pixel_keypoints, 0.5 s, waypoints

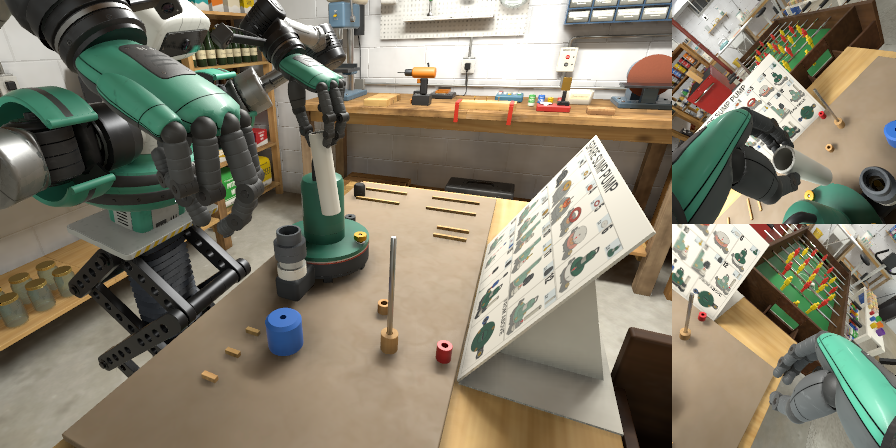R -101 -9 321, 3 90 43, 94 12 -32, 16, tips 15 32 124, 24 63 125, 6 62 125, -10 40 66, -22 39 59. L -25 -141 626, 14 93 35, -75 -13 64, 25, tips 15 -26 124, 24 -67 125, 6 -65 125, -10 -43 56, -22 -42 51. Base. Camera 1254, -3 -90 -43

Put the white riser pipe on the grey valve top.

R352252499360479502400487497t500500500i500500500m500500500r500500500l501500499 L422265464433385457445384471t502478493i499512497m500509497r500500500l501501500 B500500500
